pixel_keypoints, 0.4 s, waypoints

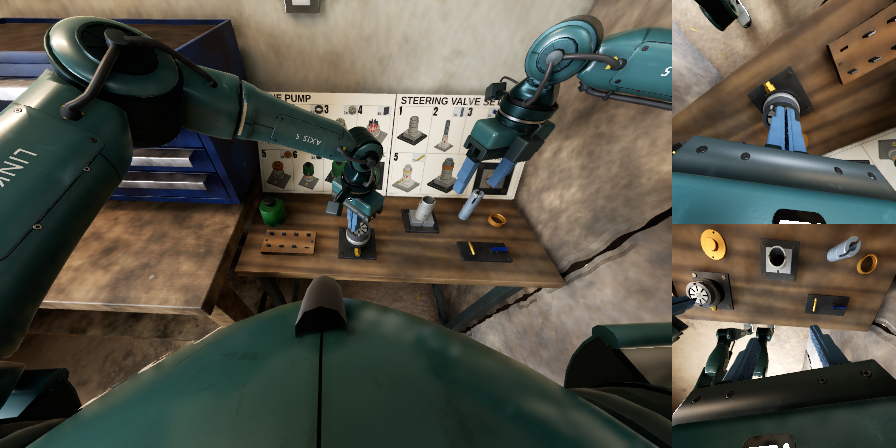R 276 -80 436, -1 64 77, 97 -19 17, 70. L 45 2 553, 0 63 77, -68 -57 47, 2. Base. Head -3 51. Camera 531, 0 -63 -78

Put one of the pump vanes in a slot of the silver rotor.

R677347501 L520451520515502513519507520 B499500500
